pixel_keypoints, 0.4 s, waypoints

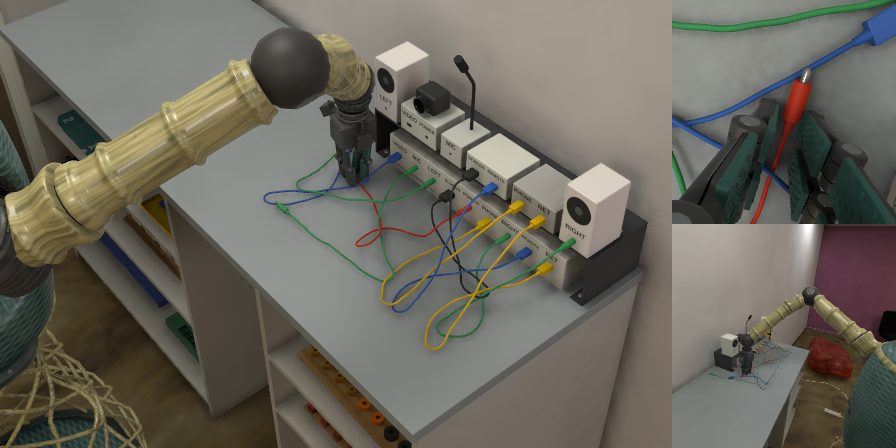R 37 -111 2060, 3 70 71, 88 -36 32, 19. Base. Camera 2202, -4 -73 -68

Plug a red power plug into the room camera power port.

R516352500513422502521416499 B500500500
